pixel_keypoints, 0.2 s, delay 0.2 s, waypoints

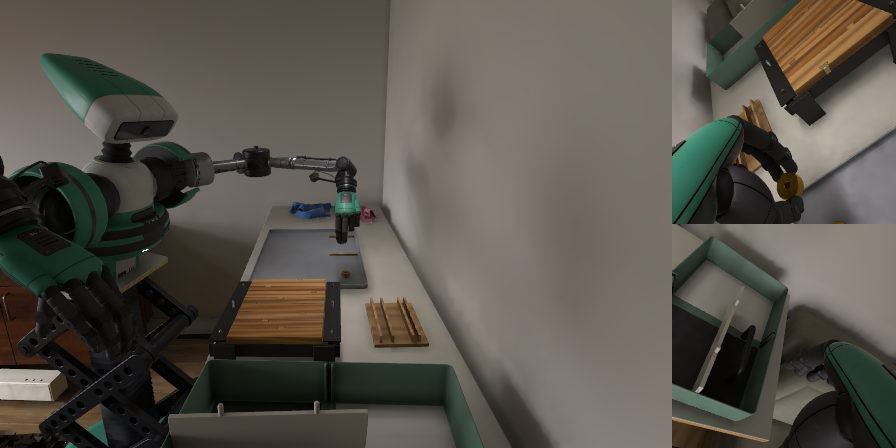R -298 129 481, -1 95 30, 98 7 -18, 96, tips 15 -12 123, 21 106 124, 4 106 125, -13 107 122, -28 104 102. L 18 39 1240, 0 95 30, 0 -30 95, 20, tips 15 -30 124, 24 -65 126, 6 -65 125, -10 -42 59, -21 -41 53. Base. Camera 566, 0 -95 -30

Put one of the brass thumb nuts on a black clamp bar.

R230519500208654498293668501t500500500i500500500r500500500 L502474400502534398502539407t500492498i500503500m500504499r500499498l501500500 B500500500
